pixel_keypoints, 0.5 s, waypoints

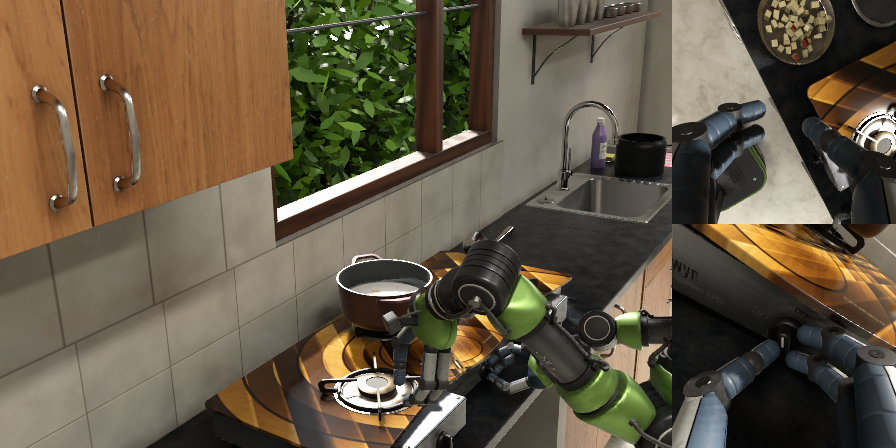R 337 313 1633, -75 20 63, 27 -78 57, 9, tips 0 -12 145, 12 19 146, -12 8 145. L 106 238 1127, -27 90 36, -40 -44 81, 31, tips 0 25 145, 12 -24 147, -12 -24 147. Base. Camera 1638, -4 -95 -32

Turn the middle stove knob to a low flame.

R706709502656726505655712498t500505498i500494500m500499500 L596636500562724502579759498t500500500i500500500m500500500 B500500500
